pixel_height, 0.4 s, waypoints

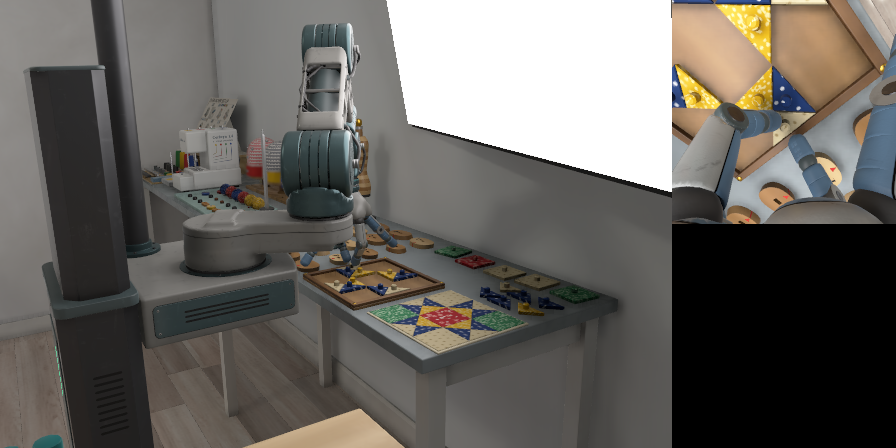R 23 425 1366, 4 100 -4, -50 5 86, 18, tips 0 -17 158, 122 0 140, 0 20 157, -122 0 140. Base. Camera 465, -1 24 97, 100 3 0

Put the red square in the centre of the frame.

R366242070508519504499t500500500i501500499m500498500r499500499 B500500500
